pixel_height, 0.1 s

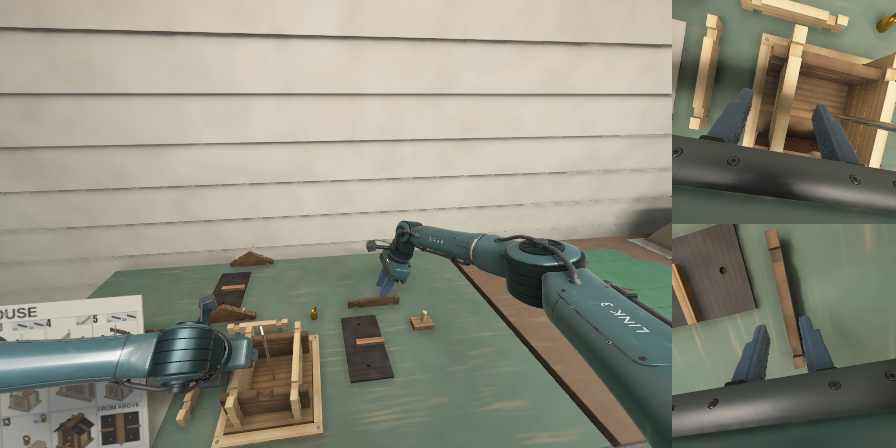R 144 522 512, -27 96 -3, -11 0 99, 32. L -210 477 270, -5 88 47, 99 0 10, 63. Base. Head -7 30. Camera 603, 0 50 87, 100 0 0

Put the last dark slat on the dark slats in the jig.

R381287079500500498500 L221348158 B500500500
